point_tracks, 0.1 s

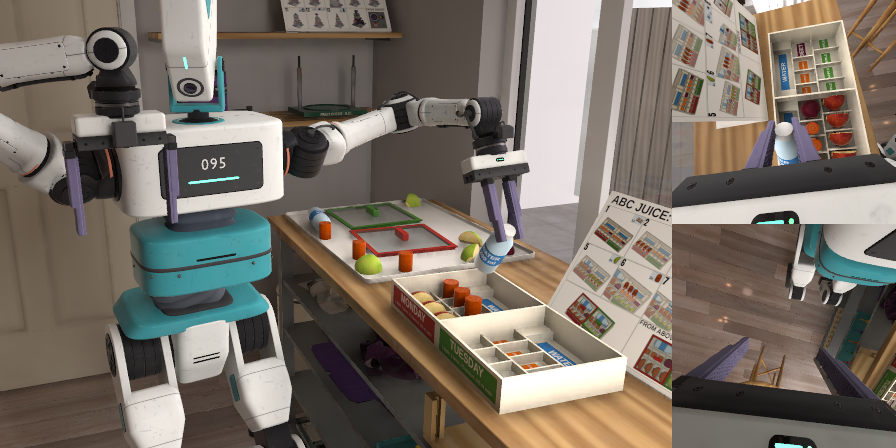R -325 -6 1031, 0 96 29, 88 -14 46, 128. L 352 22 1340, 19 98 -9, -94 15 -32, 30. Base. Camera 1394, 0 -96 -29
0: (120.0, 143.1, 0.996)
1: (77.0, 226.0, 0.997)
2: (173.9, 213.1, 1.065)
10: (496.0, 176.3, 1.351)
11: (497.8, 235.6, 1.332)
12: (518.8, 231.9, 1.348)
base: (0.000, 0.000, 0.000)

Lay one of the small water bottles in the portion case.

0: (120.1, 143.3, 0.996)
1: (77.1, 226.2, 0.997)
2: (174.1, 213.3, 1.065)
10: (500.4, 191.8, 1.341)
11: (504.6, 251.0, 1.339)
12: (513.6, 249.3, 1.346)
